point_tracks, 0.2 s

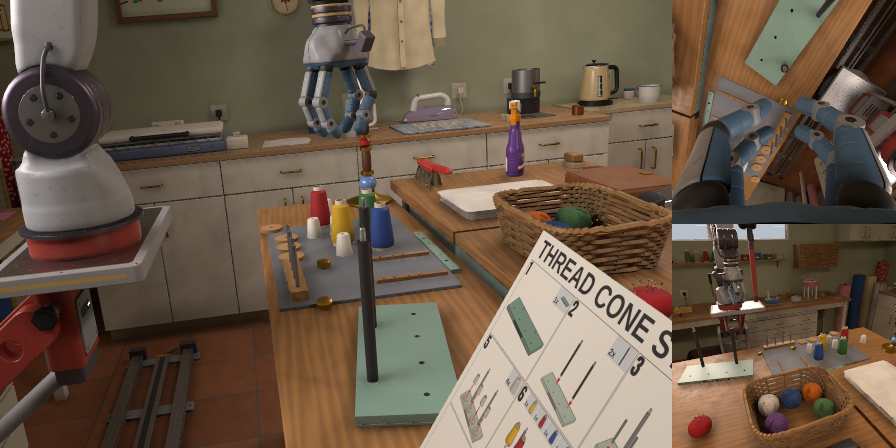R 8 -152 965, 9 96 27, -81 23 -55, 26, tips 18 -21 146, 18 21 147, -18 20 146, -18 -20 146. Base. Camera 458, -8 -96 -27
0: (333.1, 44.8, 0.933)
1: (351.6, 123.0, 0.978)
2: (327.9, 127.2, 0.953)
3: (0.018, -0.021, 0.146)
4: (0.018, 0.021, 0.147)
5: (-0.018, 0.020, 0.146)
6: (-0.018, -0.020, 0.146)
base: (0.000, 0.000, 0.000)

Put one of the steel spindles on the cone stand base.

0: (319.5, 64.8, 0.965)
1: (334.7, 139.5, 1.016)
2: (318.1, 144.3, 0.980)
4: (0.018, 0.022, 0.147)
5: (-0.018, 0.021, 0.147)
